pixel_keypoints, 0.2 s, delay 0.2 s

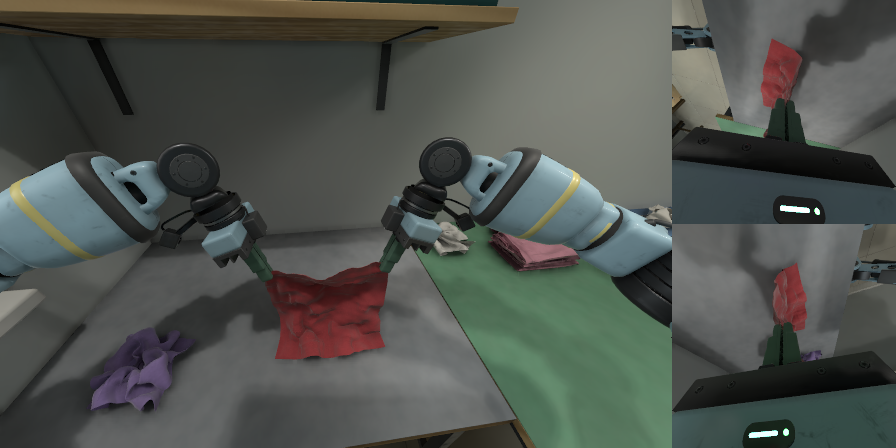R 97 78 436, -33 84 43, 10 48 -87, 2. L -131 90 414, 34 80 49, -11 -49 87, 2. Base. Head -6 34. Camera 504, 0 -82 -57

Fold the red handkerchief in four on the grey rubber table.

R569484601542552587544559602 L400498611434563593433571608
